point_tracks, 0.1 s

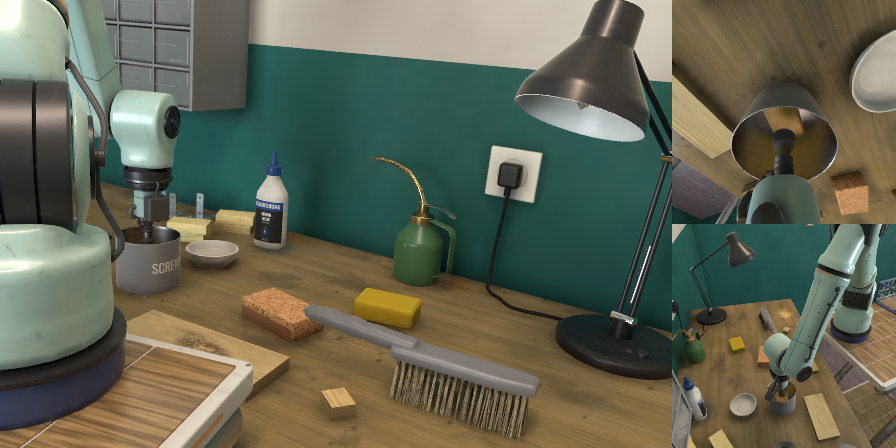R -290 38 953, -8 96 28, 76 -12 64, 40. Camera 385, 8 -96 -28
0: (146.9, 171.2, 0.920)
1: (128.3, 250.2, 0.934)
2: (165.4, 244.5, 0.972)

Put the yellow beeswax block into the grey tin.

0: (146.5, 142.2, 0.906)
1: (128.0, 222.7, 0.921)
2: (165.5, 217.8, 0.960)
